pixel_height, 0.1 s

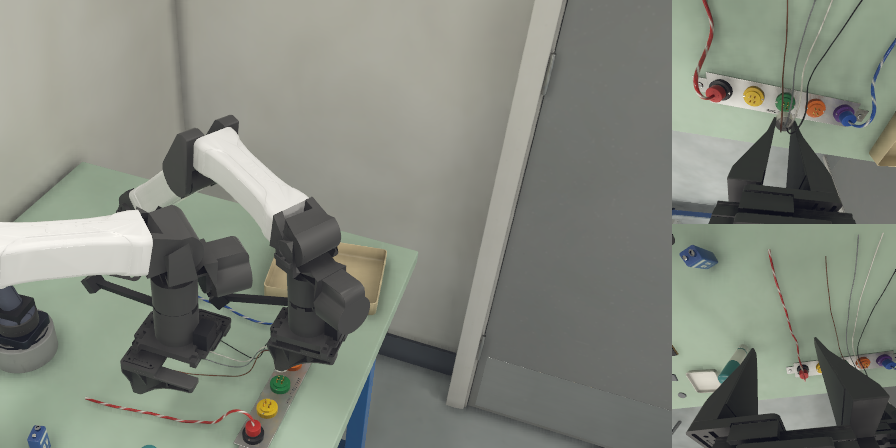R -212 835 723, -3 100 1, 30 0 95, 75. L -33 888 792, 5 100 -2, 34 1 94, 21. Camera 955, 3 62 79, 100 -5 0

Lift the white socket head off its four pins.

L283334119490499490495
